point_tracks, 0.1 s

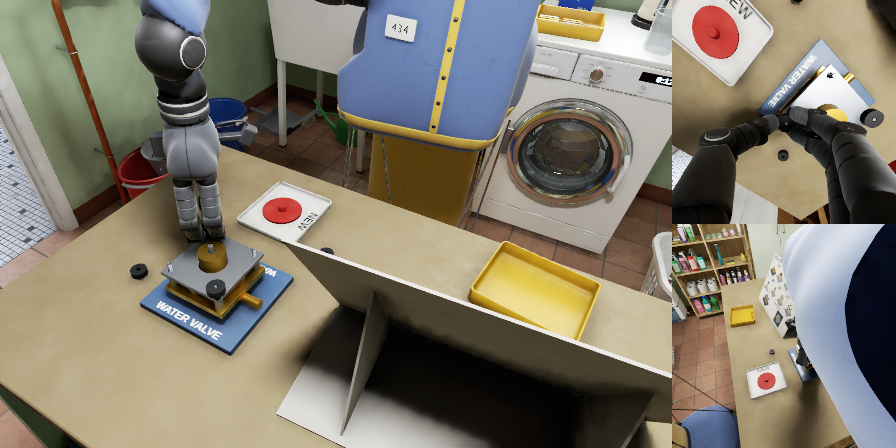R -193 -4 686, -3 75 66, 17 66 -74, 13, tips 0 -18 176, 15 17 178, -15 19 178. Camera 552, 3 -75 -66
0: (193.3, 152.6, 0.607)
1: (207.7, 213.1, 0.699)
2: (206.8, 227.5, 0.674)
3: (0.000, -0.018, 0.176)
4: (0.015, 0.017, 0.178)
5: (-0.015, 0.019, 0.178)

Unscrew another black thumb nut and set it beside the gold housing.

0: (193.0, 153.2, 0.608)
1: (204.9, 216.7, 0.694)
2: (209.2, 224.6, 0.681)
3: (0.000, -0.008, 0.172)
4: (0.015, 0.008, 0.175)
5: (-0.015, 0.009, 0.175)
